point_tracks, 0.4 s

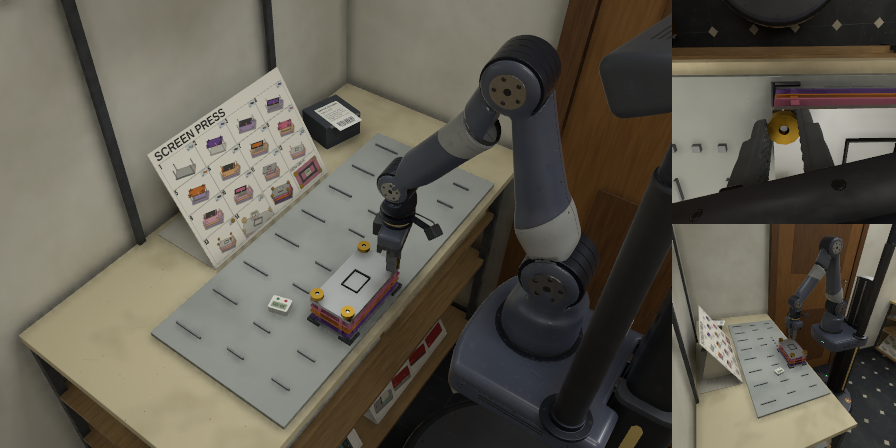R 121 77 1413, 1 71 71, -35 66 -66, 25. Base. Camera 1153, -1 -71 -71
0: (395.9, 218.8, 1.328)
1: (395.8, 252.0, 1.428)
2: (389.6, 267.1, 1.398)
base: (0.000, 0.000, 0.000)

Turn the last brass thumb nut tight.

0: (396.1, 218.6, 1.326)
1: (397.0, 249.0, 1.431)
2: (388.6, 269.3, 1.392)
